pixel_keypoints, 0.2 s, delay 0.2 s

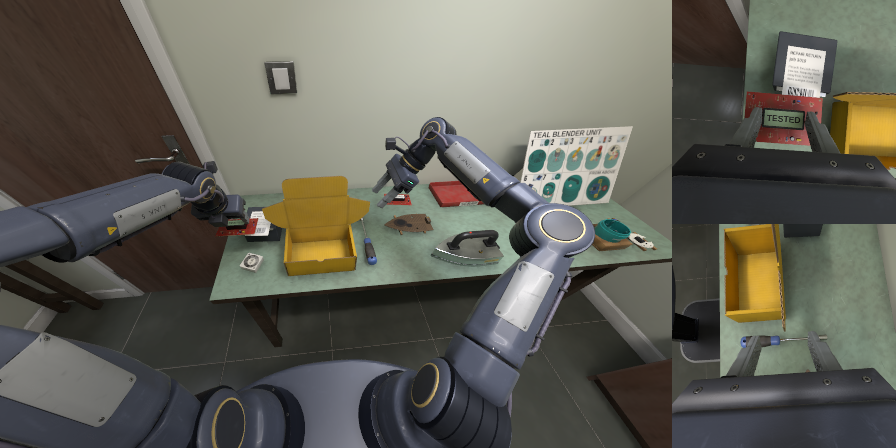R 132 -85 686, -54 61 58, -10 -73 68, 59. L -293 -11 647, -4 31 95, 100 -6 6, 55. Base. Camera 645, 0 -68 -73

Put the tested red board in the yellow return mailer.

R570413501545470501539445501 L416482492441505492417507492 B500500500
